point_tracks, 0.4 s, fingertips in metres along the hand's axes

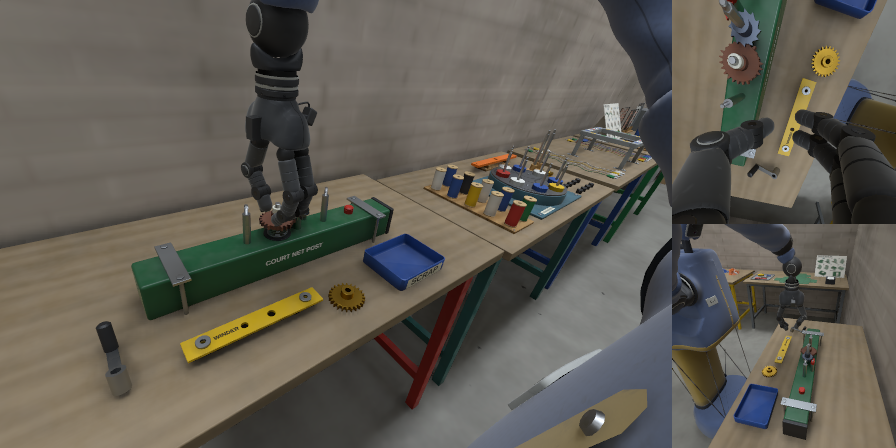R -103 -29 539, -11 85 51, 77 40 -50, 25, tips 0 -24 176, 15 24 178, -15 23 177. Camera 472, 11 -85 -51
0: (275.3, 135.0, 0.478)
1: (265.3, 200.7, 0.551)
2: (283.3, 210.6, 0.528)
3 thumb: (0.000, -0.024, 0.176)
4 index: (0.015, 0.024, 0.178)
5 middle: (-0.015, 0.023, 0.177)

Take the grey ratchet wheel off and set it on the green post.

0: (294.7, 108.8, 0.551)
1: (282.1, 169.9, 0.623)
2: (302.2, 177.4, 0.602)
3 thumb: (0.000, -0.027, 0.176)
4 index: (0.015, 0.025, 0.178)
5 middle: (-0.015, 0.025, 0.178)
